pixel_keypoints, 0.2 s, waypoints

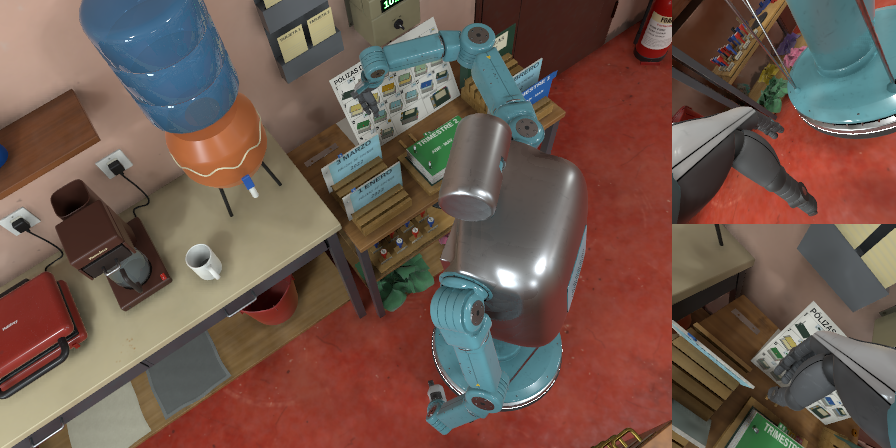R 111 -344 1697, 35 68 65, -44 -49 75, 18, tips 15 29 124, 22 64 127, 4 60 127. L 341 593 1828, 19 59 79, 15 78 -61, 96, tips 15 12 123, 21 -106 124, 4 -106 125. Base. Camera 2327, -17 -47 -87

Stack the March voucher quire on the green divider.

R510289485522339496517333490t500500500i500500500m500500500 L600748500t500500500 B500500500
